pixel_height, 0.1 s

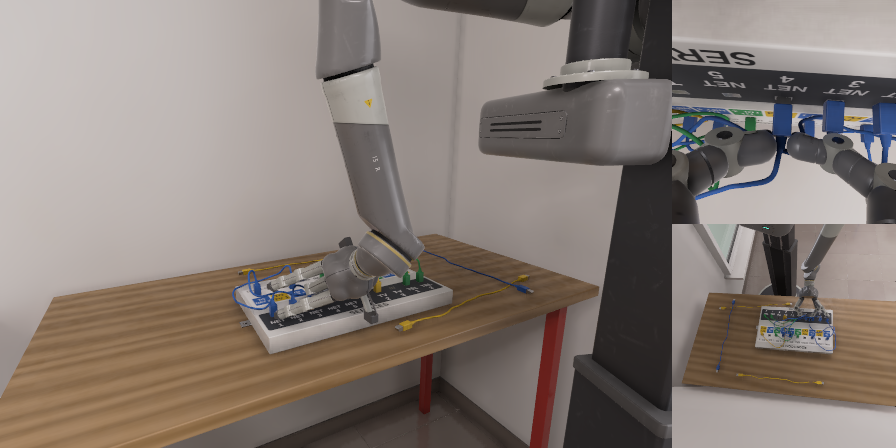R -20 332 776, -38 57 73, -88 1 -47, 7, tips 0 -18 158, 30 124 157, 0 12 161, -30 124 158. Base. Camera 404, 0 23 97, 100 1 0

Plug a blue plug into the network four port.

R327290066499500501493t500509494i500500500m500486492r500502498 B500500500
